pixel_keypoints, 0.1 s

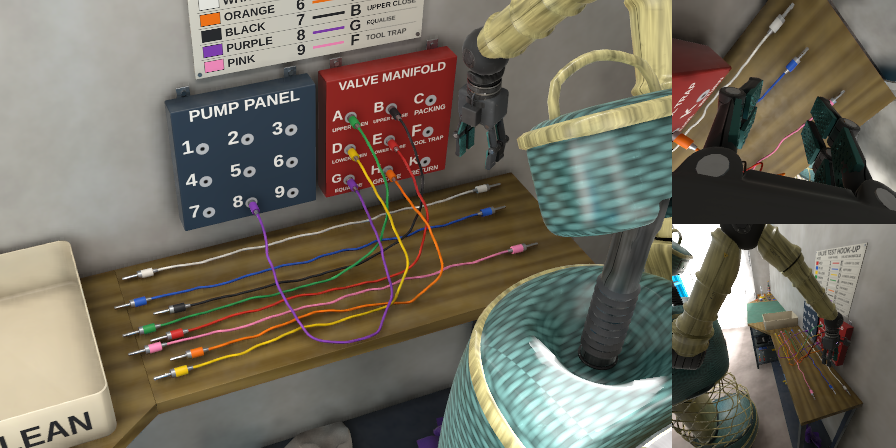R 284 -146 1767, 6 71 70, 76 42 -49, 56. Base. Camera 2007, 1 -77 -64

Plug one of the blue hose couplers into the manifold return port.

R647329515630390515658414512 B500500500
